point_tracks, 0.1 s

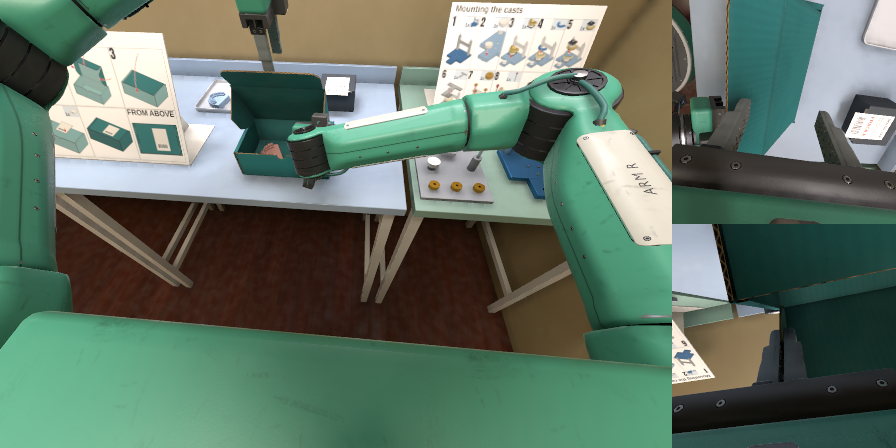R -26 -243 613, 9 -55 83, -99 -10 5, 2. L -131 -344 504, 0 47 88, 8 -88 46, 68. Base. Camera 477, 0 -57 -82
0: (317.3, 138.7, 0.514)
1: (328.9, 126.2, 0.613)
2: (320.2, 125.5, 0.614)
10: (254.4, -23.3, 0.398)
11: (275.7, 44.2, 0.524)
12: (267.1, 68.3, 0.484)
base: (0.000, 0.000, 0.000)

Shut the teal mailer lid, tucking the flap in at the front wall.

0: (317.4, 138.2, 0.514)
1: (328.9, 126.1, 0.613)
2: (321.0, 125.4, 0.614)
10: (253.4, -6.4, 0.402)
11: (275.2, 56.9, 0.529)
12: (266.5, 81.6, 0.487)
